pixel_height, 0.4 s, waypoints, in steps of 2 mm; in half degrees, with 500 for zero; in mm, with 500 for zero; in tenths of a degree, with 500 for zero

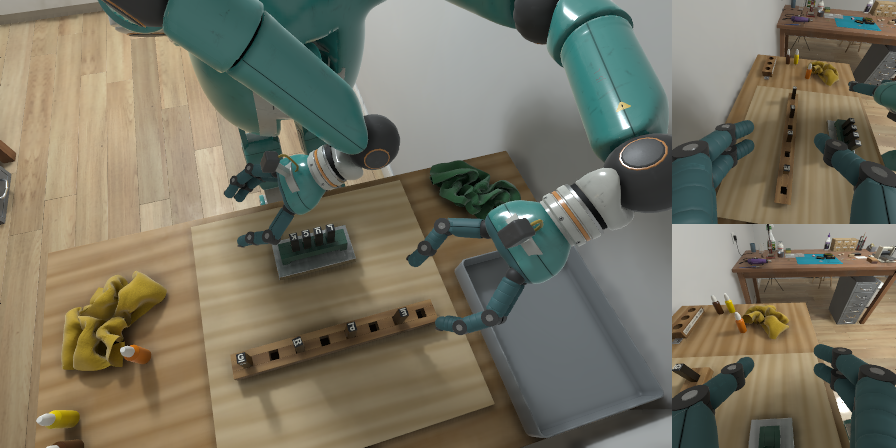R -133 518 277, -82 54 -19, -25 -4 97, 65, tips 0 -42 146, 12 40 147, -12 41 147. L 130 430 135, -71 65 -27, -35 0 93, 65, tips 0 42 145, 12 -40 147, -12 -41 146. Base. Camera 1551, 2 89 45, 100 -3 0

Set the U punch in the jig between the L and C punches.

done
